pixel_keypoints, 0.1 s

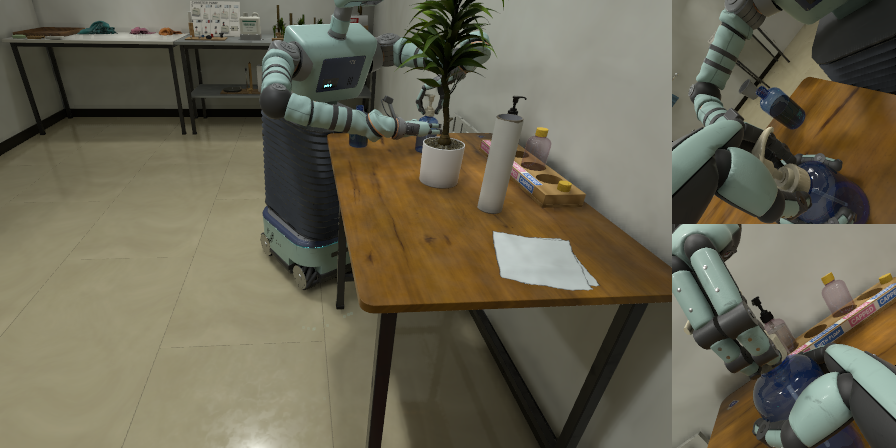R 291 -301 1306, 56 -20 81, 82 30 -49, 34, tips 15 16 103, 20 63 103, 6 62 104. L 282 -340 1263, -3 87 49, 100 6 -5, 26, tips 13 -20 105, 21 -60 105, 5 -59 106. Base. Camera 1180, 2 -87 -49

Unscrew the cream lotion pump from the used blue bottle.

R577358502586355499598358504t501542482i497474494m499482492 L598267500597331498588330501t500495500i500505500m500503500 B500500500
